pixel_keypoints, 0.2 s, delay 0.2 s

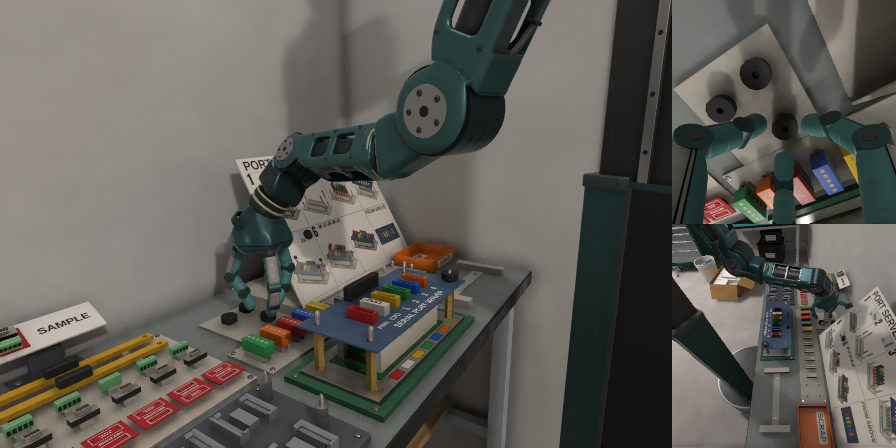R -115 128 717, 3 98 22, 99 -1 -11, 36, tips 0 -26 153, 23 13 152, -23 13 153. Base. Camera 320, -3 -98 -22

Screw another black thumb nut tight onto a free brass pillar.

R426526504418630504445630506t500506500i496498500m505497500 B500500500
